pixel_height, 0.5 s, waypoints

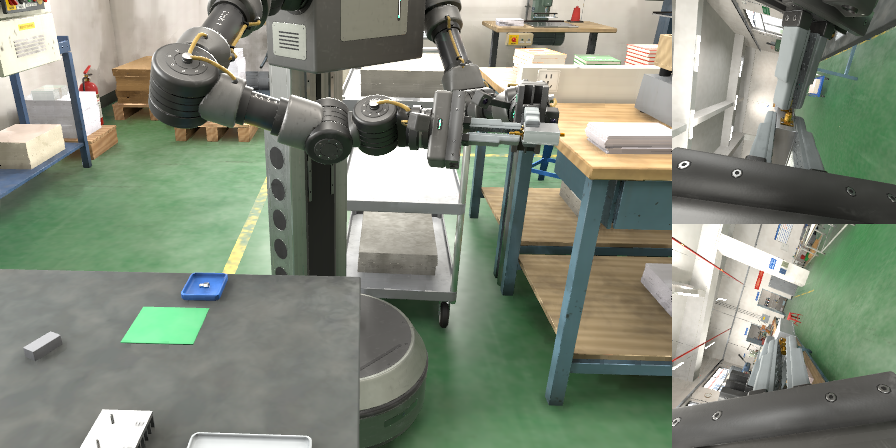R 265 232 850, 97 0 -26, -14 83 -54, 7. L 298 232 861, -26 0 -96, 0 100 0, 19. Camera 468, 0 41 91, 100 0 0

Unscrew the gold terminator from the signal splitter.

R510133235378500533493 L531131236500500500481
